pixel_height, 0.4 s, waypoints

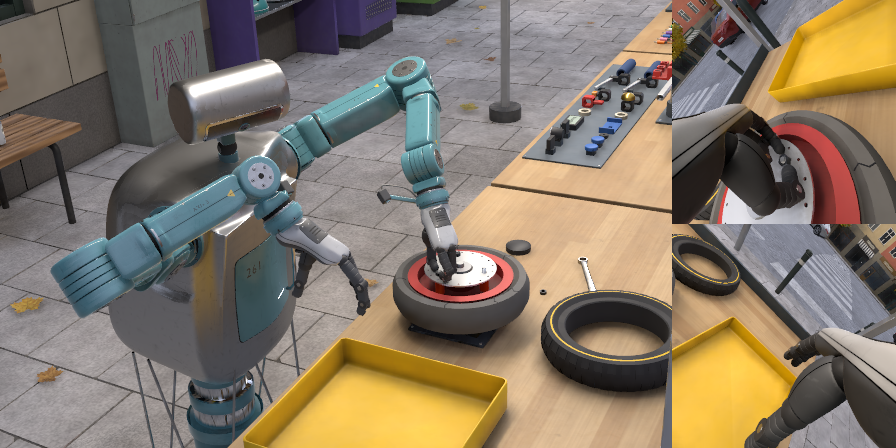R -68 754 1282, 0 100 0, 89 0 -45, 96, tips 15 -12 123, 21 106 124, 4 106 125. L 132 905 1585, -1 100 0, -32 -1 95, 9, tips 18 -30 106, 18 -64 108, 7 -43 68. Base. Camera 1020, -3 44 90, 100 8 0

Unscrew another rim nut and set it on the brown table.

R329296265500500500500t500500500i500500500 L440277115499572500499t499500500i500500500m500500505 B500500500
